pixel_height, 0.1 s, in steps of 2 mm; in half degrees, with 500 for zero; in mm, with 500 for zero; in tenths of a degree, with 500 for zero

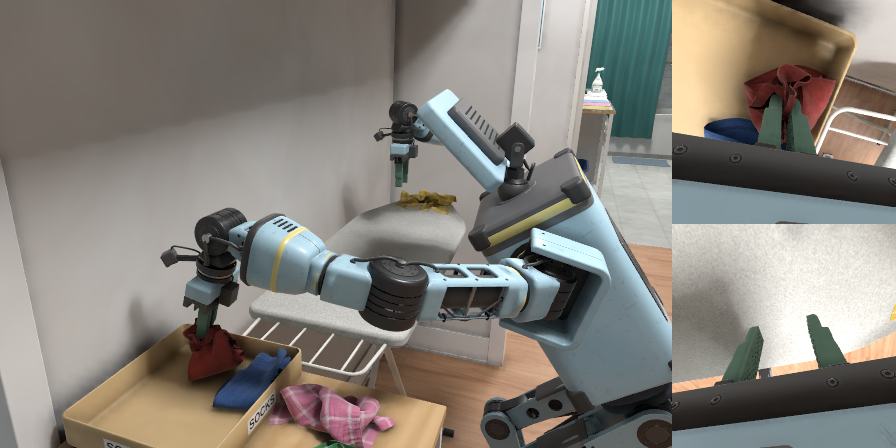R 202 425 1645, 0 100 0, 38 0 92, 49. L -248 515 894, -24 97 8, 31 0 95, 7. Base. Camera 1466, 0 33 95, 100 1 0

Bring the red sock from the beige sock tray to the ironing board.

R401180520 L203319486501500502493 B500500500
